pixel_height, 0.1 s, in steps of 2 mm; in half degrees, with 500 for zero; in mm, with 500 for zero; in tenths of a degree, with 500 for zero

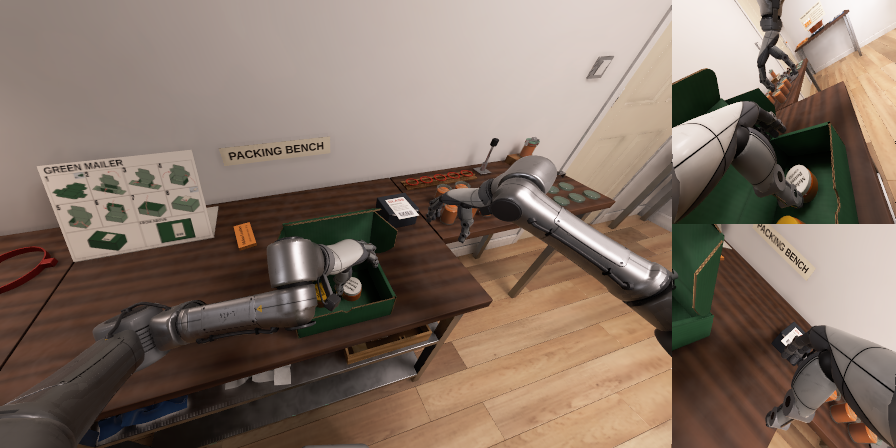R 304 452 499, -1 100 1, -51 -1 86, 85, tips 10 0 134, 25 101 136, 6 102 135, -12 102 132. L 51 488 360, 19 97 18, -72 26 -65, 94, tips 10 4 134, 25 -106 136, 7 -106 135, -11 -106 131. Base. Camera 1385, 0 66 75, 100 0 0

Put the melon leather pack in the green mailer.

R444226467500500500499t500501500i500500500m500500500r500500500 L350278452499519499500t499501500m500500500r500500500 B500500500
